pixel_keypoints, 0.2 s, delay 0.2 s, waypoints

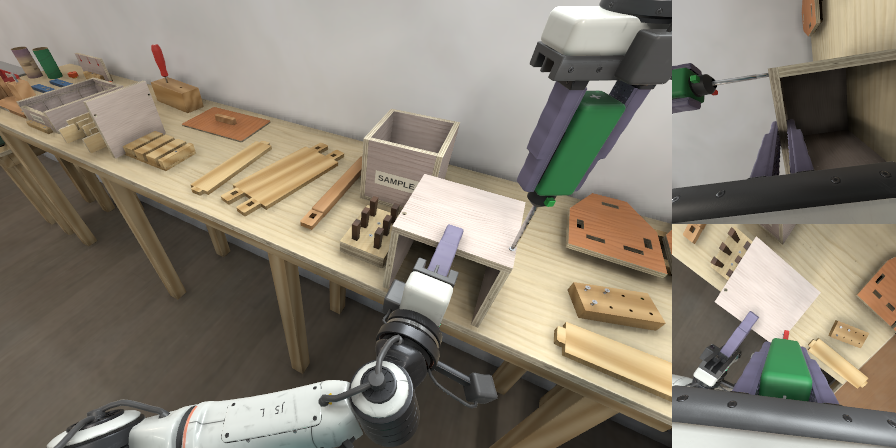R 252 -54 377, 0 73 69, 100 -1 1, 42. L 174 23 485, 49 -60 64, 0 73 68, 12. Base. Head 0 43. Camera 498, 0 -73 -68

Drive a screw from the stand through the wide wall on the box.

R763298545685446537727446535 L589610507611531501614517518 B500500500 E501500
